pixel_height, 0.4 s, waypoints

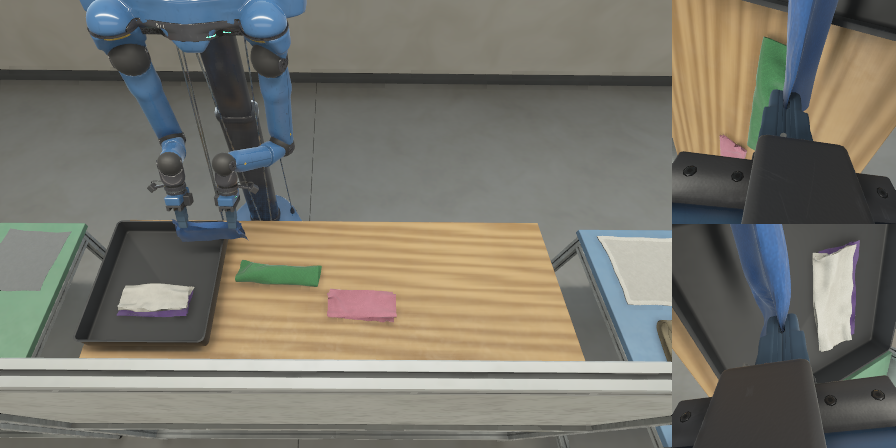R -527 1090 695, 0 89 -46, -1 -46 -89, 4. L -354 1090 693, -1 89 -46, 1 46 89, 4. Base. Camera 1278, 1 84 54, 100 -1 0

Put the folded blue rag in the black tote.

R183222187500500500498 L232223188500500500498 B502419500
